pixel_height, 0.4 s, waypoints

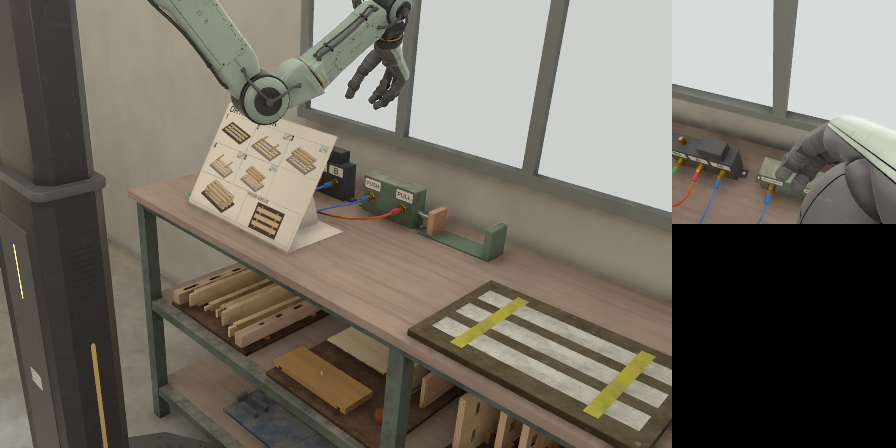R 85 343 1546, -50 86 13, 71 31 63, 70, tips 20 12 148, 31 101 150, 8 100 150, -13 48 80. Base. Camera 694, 2 40 91, 100 -5 0

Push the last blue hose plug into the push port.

done
